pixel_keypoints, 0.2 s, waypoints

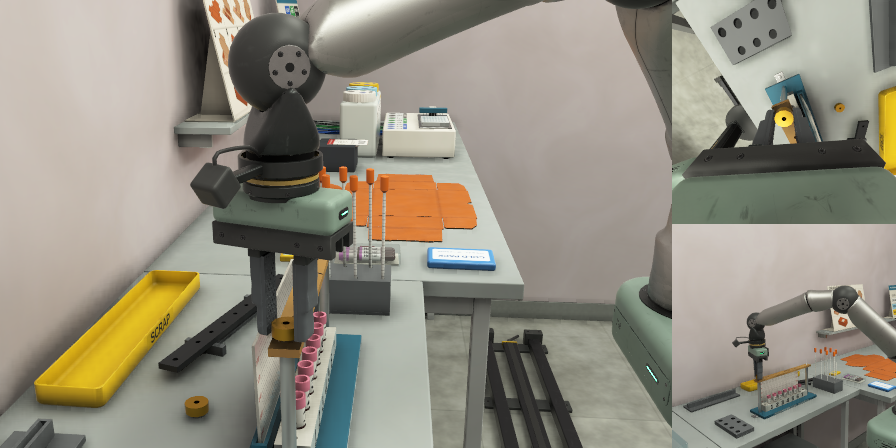R -45 87 611, 1 95 30, -92 -11 38, 26. Camera 442, 0 -95 -30

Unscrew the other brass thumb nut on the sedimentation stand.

R444449501471645512425642491
